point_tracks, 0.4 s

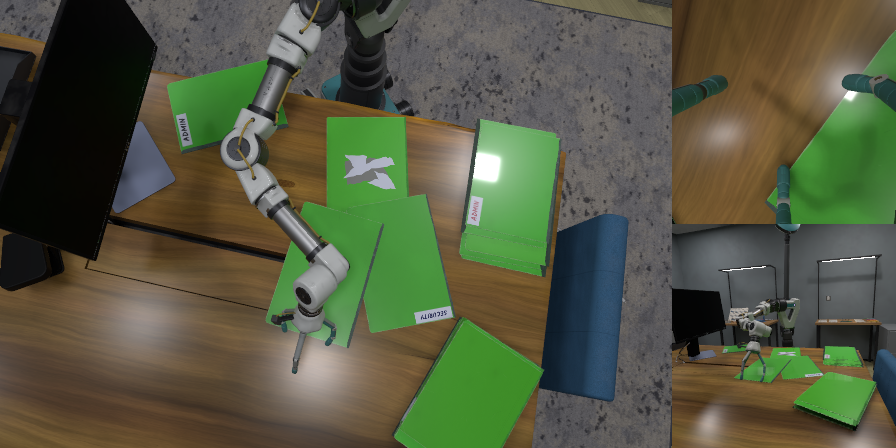R -90 333 1348, -14 66 74, 25 -70 67, 127, tips 0 -69 199, 61 35 199, -61 34 200. Base. Camera 1418, 1 -25 -97
0: (305.9, 323.7, 1.259)
1: (293.3, 370.5, 1.299)
2: (309.3, 323.5, 1.397)
3: (0.000, -0.069, 0.199)
4: (0.061, 0.035, 0.199)
5: (-0.061, 0.034, 0.200)
base: (0.000, 0.000, 0.000)

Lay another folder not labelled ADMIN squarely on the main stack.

0: (305.9, 323.7, 1.260)
1: (293.3, 370.7, 1.300)
2: (309.4, 323.3, 1.399)
4: (0.060, 0.037, 0.200)
5: (-0.061, 0.036, 0.200)
base: (-0.014, 0.013, -0.001)
